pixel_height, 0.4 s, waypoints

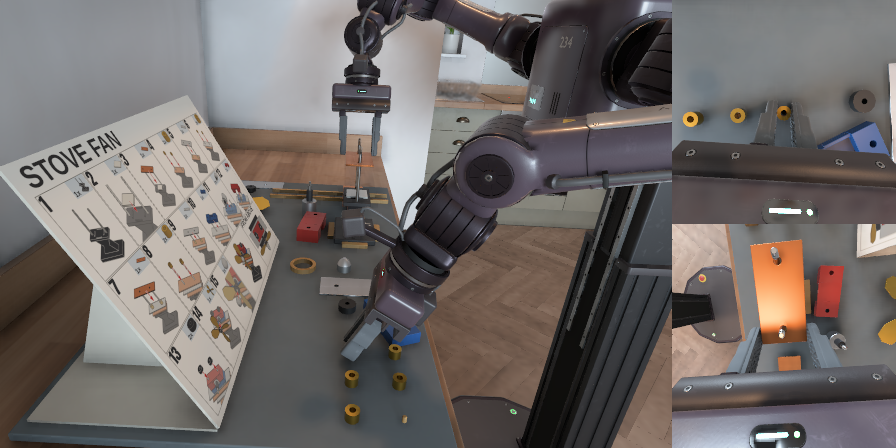R 54 206 832, 0 96 -28, -100 1 2, 49. L 39 351 430, -45 89 8, 17 0 98, 14. Base. Camera 381, 2 40 91, 100 -5 0

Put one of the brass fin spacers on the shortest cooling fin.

R356171129500500500490 L353342030500500500486 B500500500
